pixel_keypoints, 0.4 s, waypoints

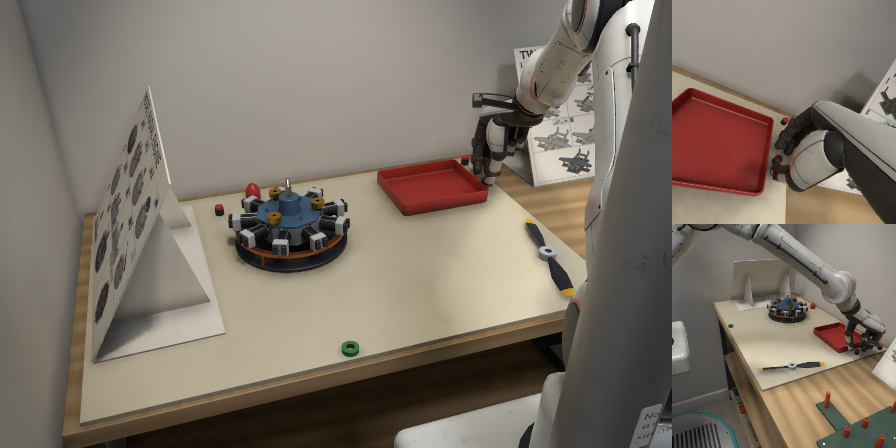R 321 -112 1297, -8 84 54, -4 -55 84, 27, tips 22 42 177, 33 90 178, 9 90 178, -14 57 94, -30 55 85. Base. Camera 628, -2 -86 -52

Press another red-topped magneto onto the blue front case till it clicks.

R660352505650435507646422503t500500500i500499500m500500500r500500500l500500500 B500500500
